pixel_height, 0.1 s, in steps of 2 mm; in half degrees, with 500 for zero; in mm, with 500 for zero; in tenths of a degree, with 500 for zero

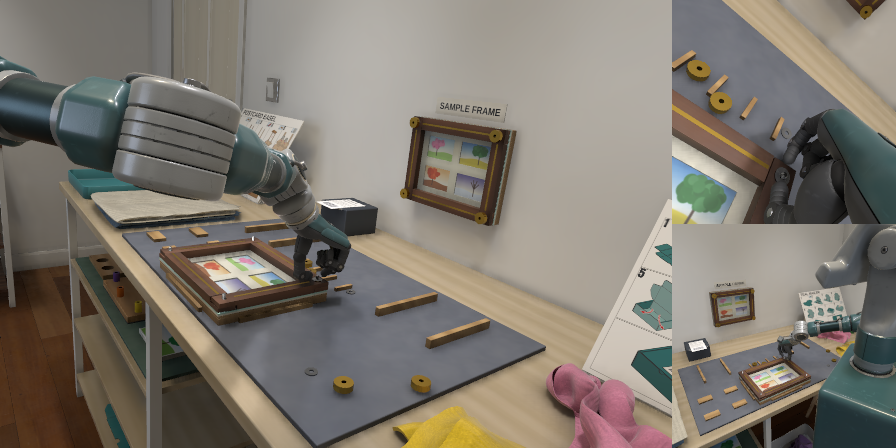R 0 341 826, 0 100 0, 80 0 60, 11, tips 17 28 107, 18 63 108, 7 44 65, -10 42 58, -22 41 52. Base. Camera 1188, 3 27 96, 100 -10 0

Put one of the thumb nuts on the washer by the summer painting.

R318270433500500500508t500495500i499507500m500499506r500499506l501498505
